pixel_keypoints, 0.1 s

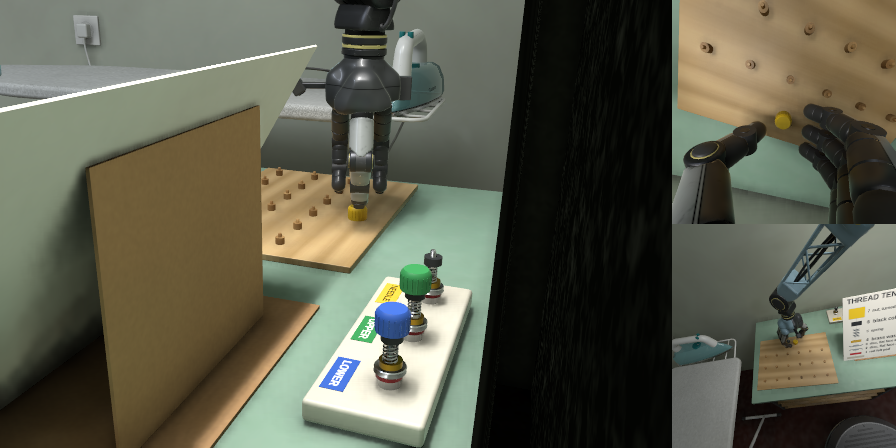R 33 -56 921, -2 94 34, 3 -34 94, 47, tips 0 -36 176, 30 34 178, 0 35 178, -30 33 178. Camera 1077, 2 -94 -34

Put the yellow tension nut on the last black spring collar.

R525313500522451503522432498t500502500i500497500m500498500r500499500
